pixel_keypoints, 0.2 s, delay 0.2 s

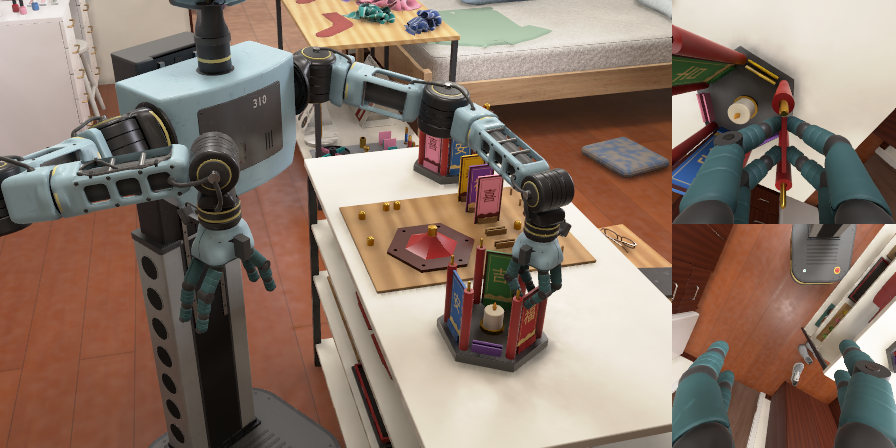R -158 109 1117, 1 86 52, 68 -39 63, 112, tips 19 -66 131, 19 66 131, -19 66 131, -19 -66 131. L 358 132 1395, 1 86 51, 67 37 -64, 0, tips 19 8 131, 19 -8 131, -19 -7 131, -19 8 130. Base. Camera 979, -1 -86 -51

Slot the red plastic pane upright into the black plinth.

R385505500357640500425580500 L701524501700612498685601503t500508500i500493500m500492500r500507500 B500500500
